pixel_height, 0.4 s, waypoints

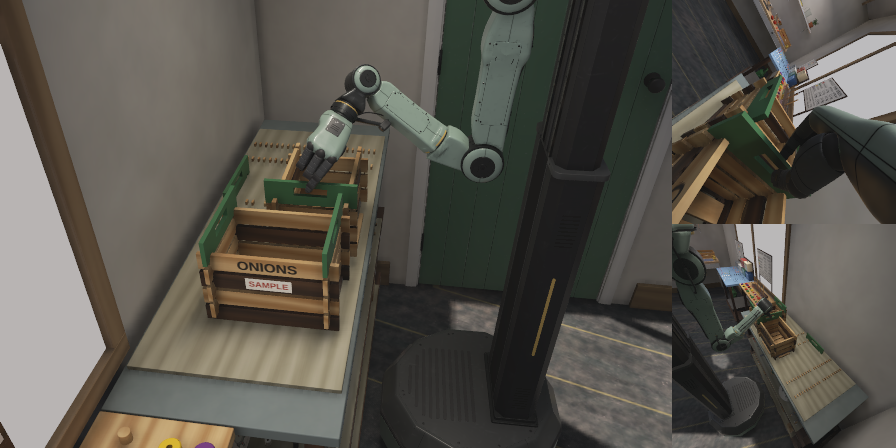R -61 708 1151, -47 88 -6, -22 -18 -96, 7, tips 19 38 149, 21 74 150, 8 53 87, -13 48 79. Base. Camera 948, 0 58 81, 100 1 0

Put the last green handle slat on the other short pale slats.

R311181242500500500499t500501500i500500500m500499503r500500500 B501500500
